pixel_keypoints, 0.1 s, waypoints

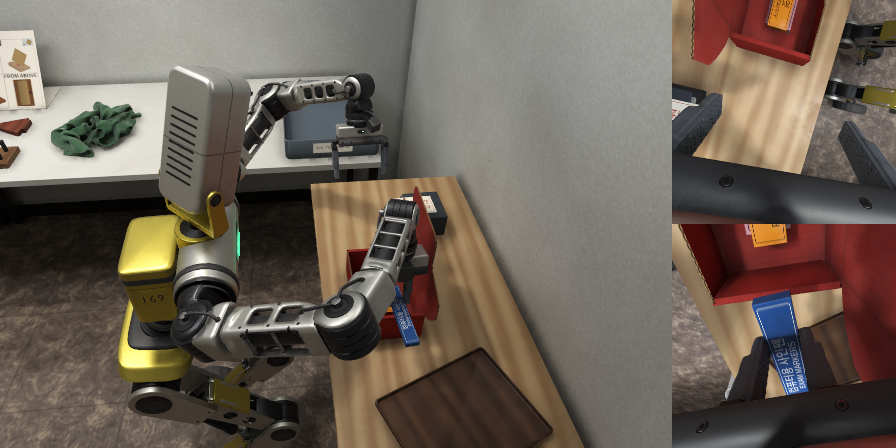R 135 163 1054, 3 87 50, 98 -12 16, 29. L 62 -134 1227, 4 92 39, -99 9 -12, 110. Base. Camera 993, 1 -74 -67

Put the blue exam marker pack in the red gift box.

R550509582545575580553573576 L522350501498424500548418500 B500500500
